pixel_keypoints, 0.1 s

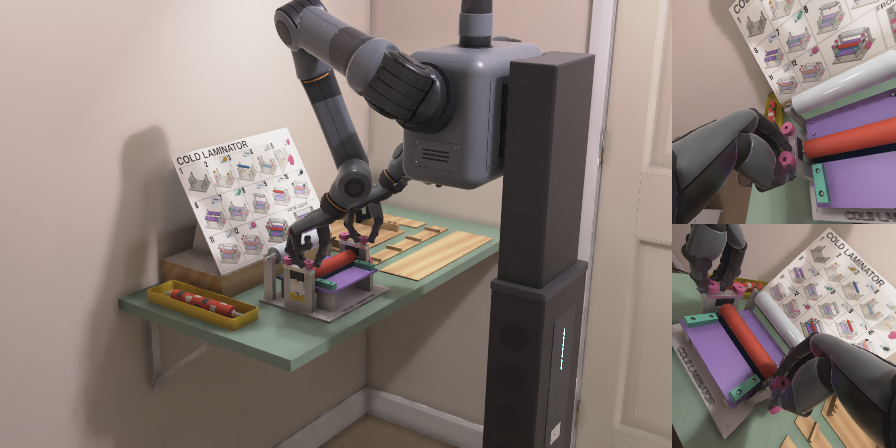R 67 30 2100, 0 95 31, -97 -8 24, 17, tips 17 29 123, 25 63 124, 6 62 124, -14 43 56. L -58 81 1941, 0 95 31, 97 8 -24, 17, tips 16 -30 123, 25 -64 125, 6 -62 124, -14 -43 56. Base. Camera 799, 0 -95 -31

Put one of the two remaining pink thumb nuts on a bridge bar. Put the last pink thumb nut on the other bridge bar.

R527444499533517500520515499t500499500i500501500m500501500r500500500 L472474500480552500466551499t500501500i500499500m500499500r500500500 B500500500
